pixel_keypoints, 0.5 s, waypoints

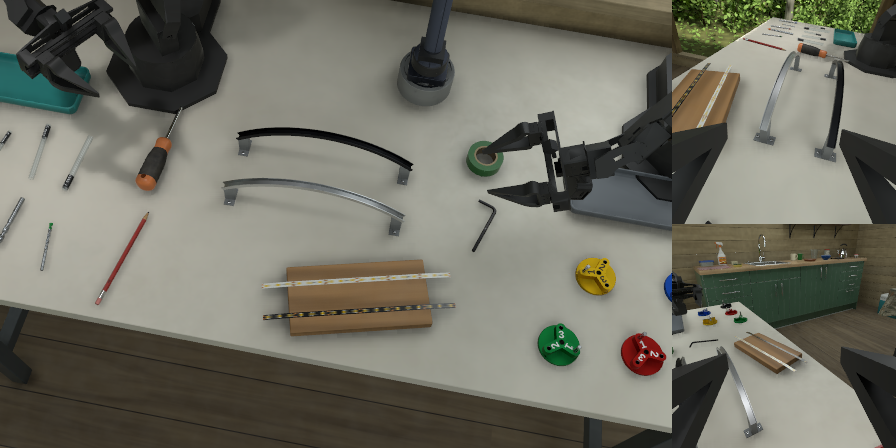R -314 -205 1042, 74 66 -12, -64 65 -41, 66. L 239 -80 1130, -95 16 28, -3 -91 41, 66. Camera 1098, 5 -46 -89

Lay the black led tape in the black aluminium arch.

R284358443366408510340474497 L719464435637467464647546462
